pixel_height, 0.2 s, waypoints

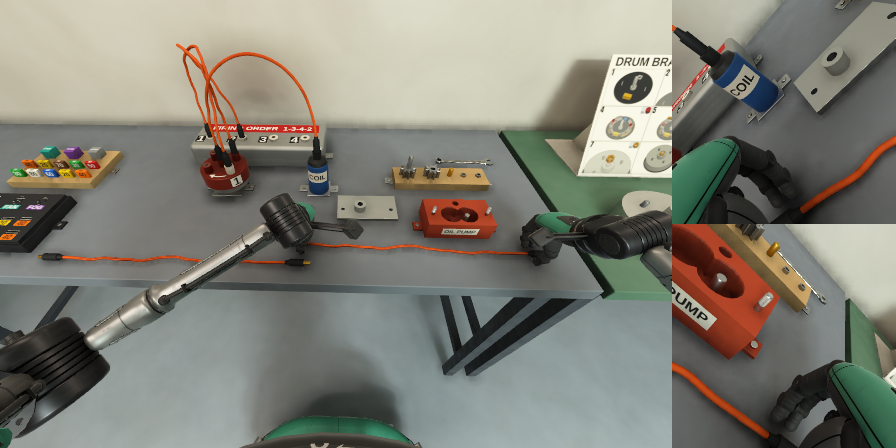R 426 483 347, 13 99 3, 6 -4 100, 29, tips 15 25 125, 24 68 126, 6 68 125, -10 40 66, -22 39 60. L -75 483 376, -12 99 4, -5 4 -100, 28, tips 15 -25 124, 24 -68 125, 6 -68 125, -10 -40 66, -22 -39 59. Base. Camera 499, 0 75 66, 100 0 0

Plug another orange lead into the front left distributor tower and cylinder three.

R534250015500500500483t501509500i500490500m500493501r500500500l500500500 L302240014500500501485t500493500i500509500m500509500r500500500l500500500 B500499500
